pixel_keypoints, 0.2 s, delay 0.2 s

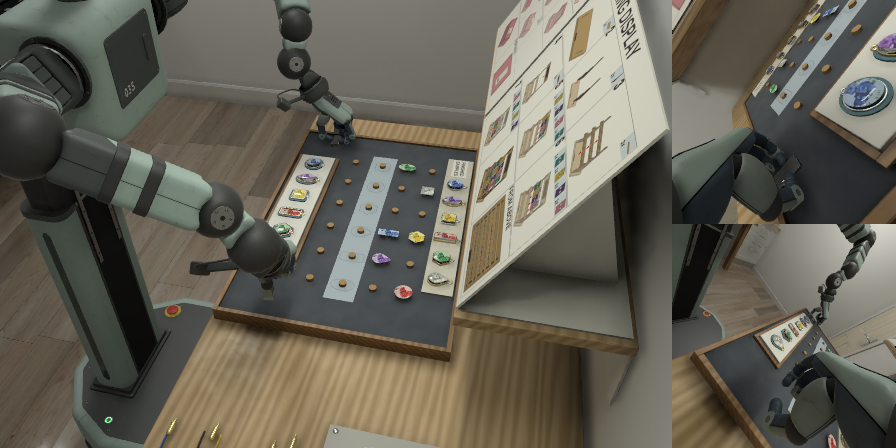R -97 97 1001, 3 76 65, 15 -65 75, 10, tips 15 23 90, 14 56 91, 5 37 62, -8 34 55. L 1 -180 1414, -1 75 67, -96 -18 19, 5, tips 14 -26 90, 15 -50 91, 5 -37 54, -8 -35 49. Base. Camera 805, -3 -76 -65

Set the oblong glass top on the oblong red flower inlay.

R430505500436599502440581498t500500500i500500500m500500500r500500499 L500300494496371494504373495t500496499i501504498m500500500 B500500500
